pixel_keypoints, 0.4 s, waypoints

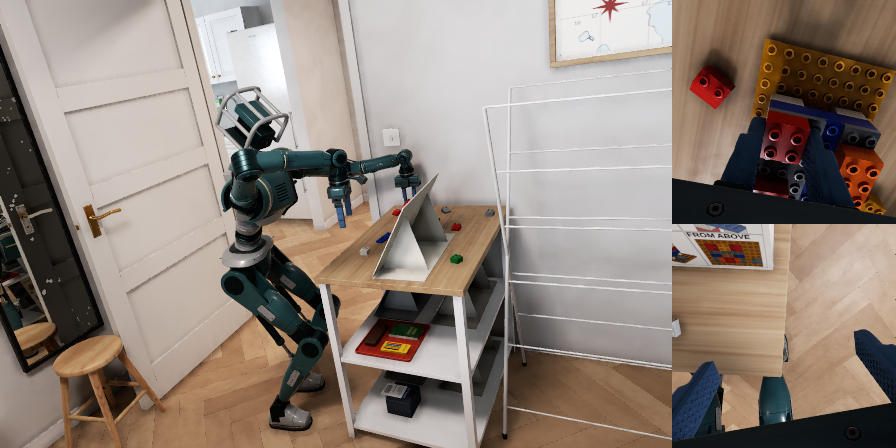R 33 -20 1671, 17 93 33, -20 36 -91, 110. L 343 -107 2278, 17 93 32, 91 -2 -42, 31. Base. Camera 1531, -17 -93 -33

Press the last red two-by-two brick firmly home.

R503439500 L569425499579462498565463501 B500500500
